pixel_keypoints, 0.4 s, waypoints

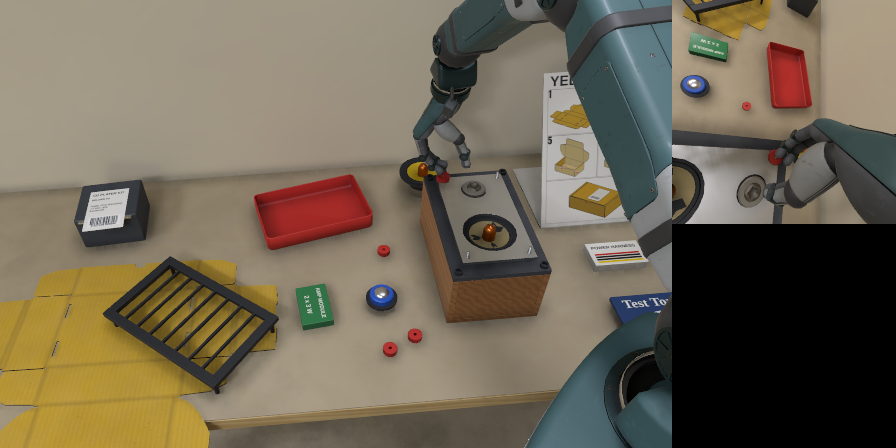R 210 -110 1063, 52 73 44, -68 5 73, 37, tips 15 21 125, 24 74 125, 7 73 125. Base. Camera 839, -3 -72 -69

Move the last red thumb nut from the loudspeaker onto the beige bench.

R605327488616425510603405508t500500500i500499500m500500501 B500500500
